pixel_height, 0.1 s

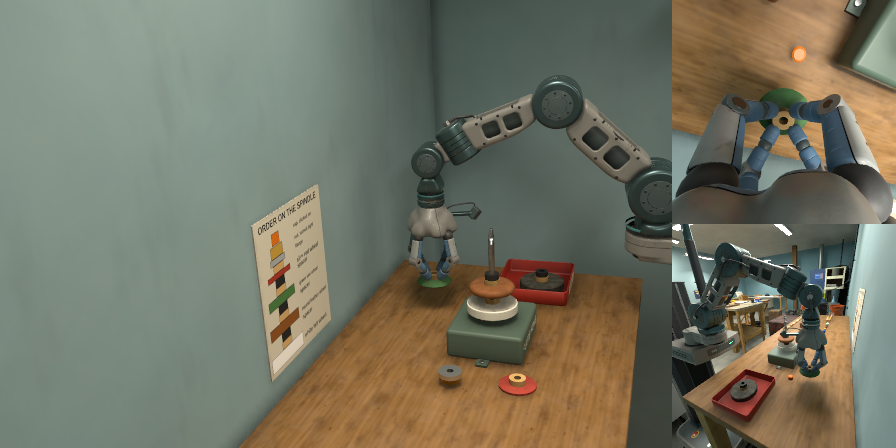R 169 637 1516, -1 100 0, -75 0 -66, 25, tips 0 -23 156, 22 0 156, 0 21 155, -21 0 156. Base. Camera 724, -3 32 95, 100 8 0

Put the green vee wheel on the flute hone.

R437254133500500500485t500508497i486500494m500488495r514500493 B500500500
